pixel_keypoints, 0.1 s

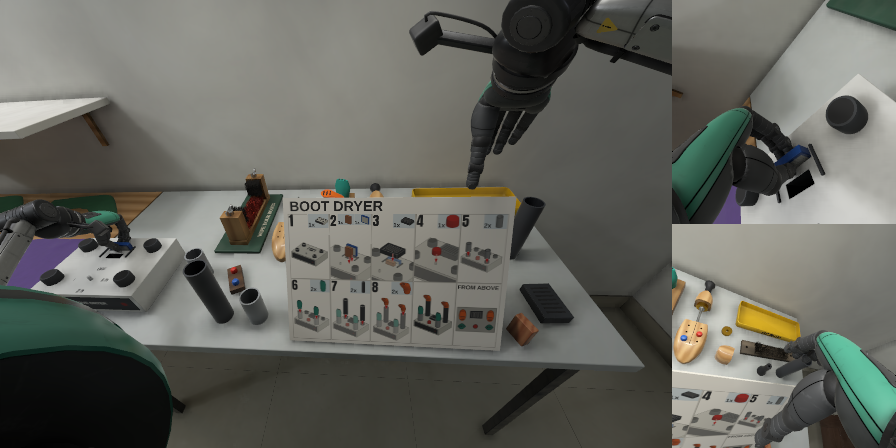R 217 -95 398, 6 76 64, 45 -60 66, 96, tips 15 -12 123, 21 106 124, 4 106 125, -13 107 122, -28 104 102. L -583 55 698, -14 70 70, -6 70 -72, 5, tips 14 -36 124, 22 -56 125, 7 -56 125, -10 -43 56, -22 -42 51. Base. Head 27 33. Camera 539, -6 -76 -64

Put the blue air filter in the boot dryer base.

R662274512632432510639384509 L264481505283534506287528498t500501500i500499500m499500500r500501500l500500500 B500500499
